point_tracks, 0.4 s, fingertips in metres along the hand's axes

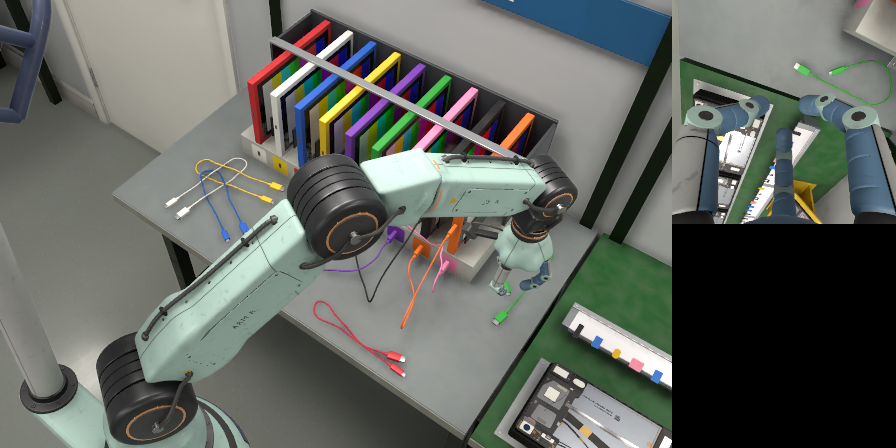R 310 100 1197, 1 61 79, 72 -55 42, 33, tips 0 -24 147, 21 12 147, -21 12 147. Base. Camera 1205, -1 -62 -79
0: (524.1, 239.3, 1.102)
1: (500.7, 288.3, 1.186)
2: (518.8, 270.8, 1.208)
3 thumb: (0.000, -0.024, 0.147)
4 index: (0.021, 0.012, 0.147)
5 middle: (-0.021, 0.012, 0.147)
base: (0.000, 0.000, 0.000)

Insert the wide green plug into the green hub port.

0: (521.9, 257.4, 1.186)
1: (500.0, 302.1, 1.270)
2: (517.0, 285.5, 1.292)
